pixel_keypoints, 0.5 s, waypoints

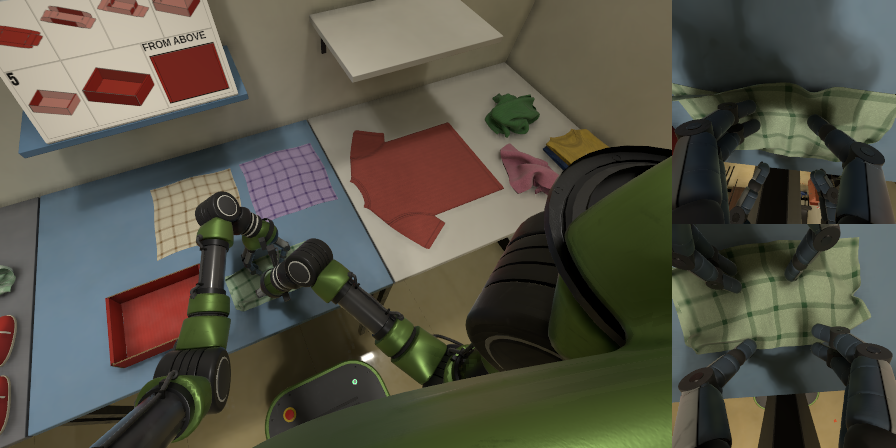R -134 157 830, -8 25 96, 91 -37 17, 60, tips 0 -40 145, 12 38 147, -12 38 147. L -184 111 888, 7 72 69, 92 -32 24, 54, tips 0 35 146, 12 -38 146, -12 -34 146. Base. Camera 842, 0 -50 -86

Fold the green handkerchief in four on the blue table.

R444583500t500500500i500500500m500500500 L423514502445552501422565503t500501500i500506501m500500500 B500500500
